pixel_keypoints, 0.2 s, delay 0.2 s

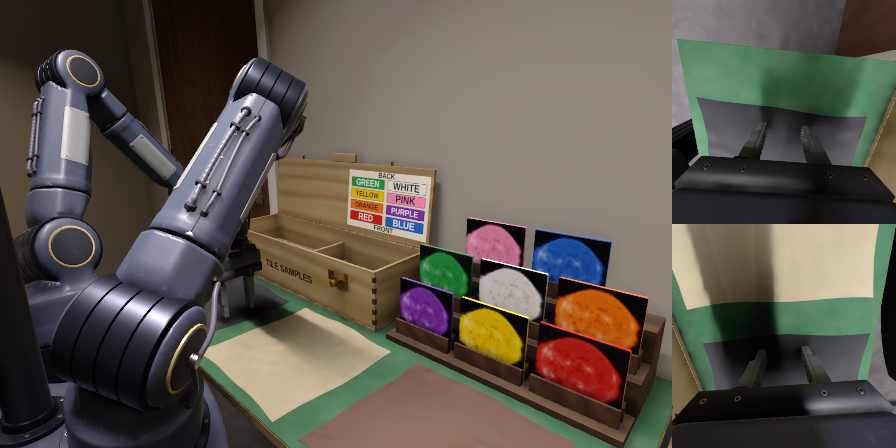R -211 176 874, 3 97 26, -73 20 -65, 49. L -346 143 1018, 3 97 25, 73 -19 66, 48. Base. Camera 412, -3 -97 -25

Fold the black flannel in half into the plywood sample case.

R397549502 L356521501 B500500500
